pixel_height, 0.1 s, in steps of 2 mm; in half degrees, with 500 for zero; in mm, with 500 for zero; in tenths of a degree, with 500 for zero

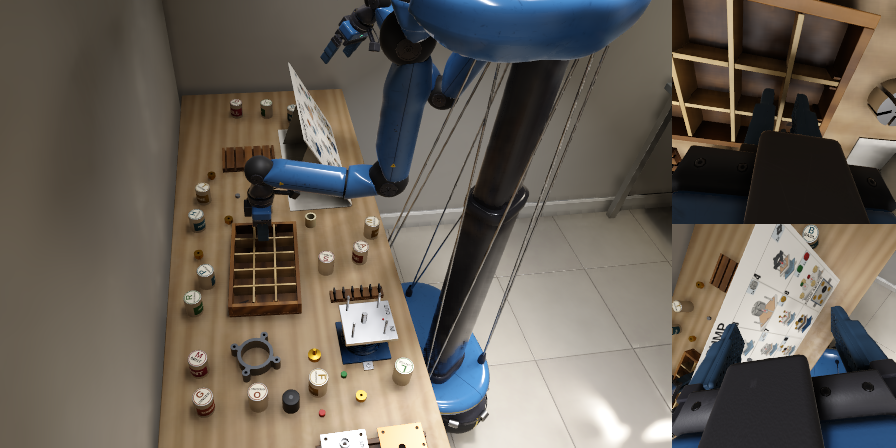R 43 818 1534, -46 87 20, 65 17 74, 94. L -147 1112 1065, 0 100 0, -10 0 100, 22. Base. Camera 2017, 3 71 71, 100 -5 0

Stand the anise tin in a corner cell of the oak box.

R336054599 L255224468500500500537 B500500500
